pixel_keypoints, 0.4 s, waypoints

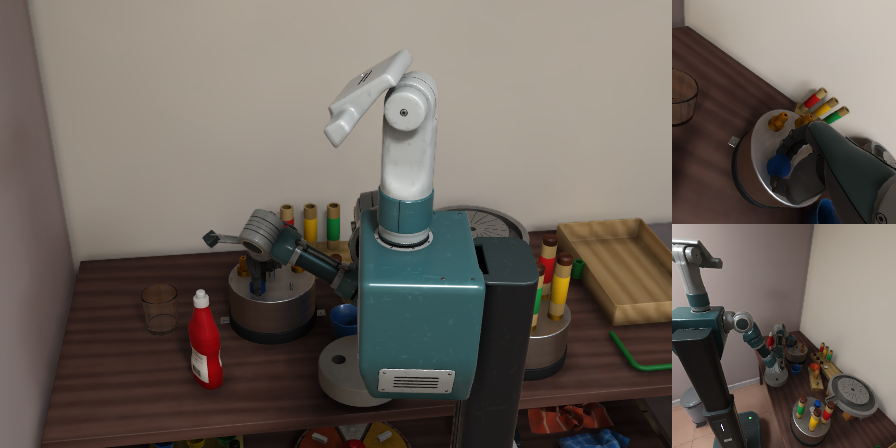R -169 131 1847, -2 86 51, -4 -51 86, 27, tips 16 26 124, 24 68 125, 6 67 125, -10 42 56, -22 42 51. Base. Camera 2010, 1 -86 -51

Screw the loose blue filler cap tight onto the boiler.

R420519500419596502425581498t500499500i500501500m500501500r500499501l501499501 B500500500
